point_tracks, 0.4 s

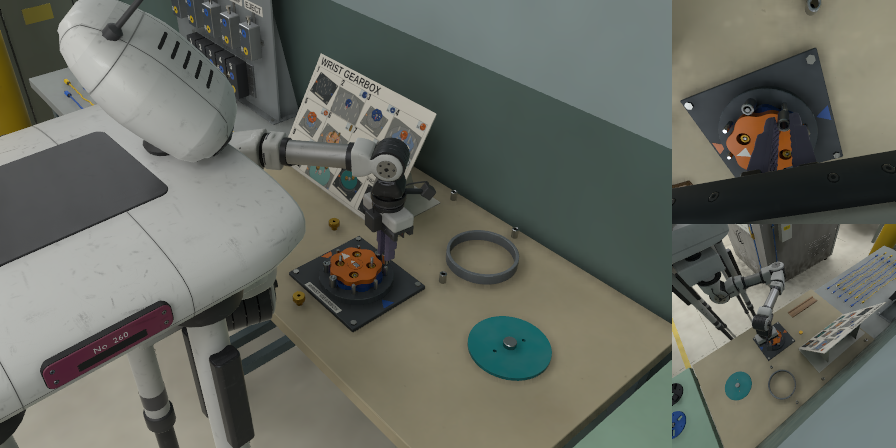R 104 56 1397, 1 79 62, 52 52 -68, 14. Base. Camera 998, -2 -79 -62
0: (387.2, 203.4, 1.323)
1: (380.6, 245.7, 1.409)
2: (389.9, 254.8, 1.386)
base: (0.000, 0.000, 0.000)

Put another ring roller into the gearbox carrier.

0: (387.5, 205.2, 1.326)
1: (382.8, 249.2, 1.407)
2: (388.3, 254.5, 1.393)
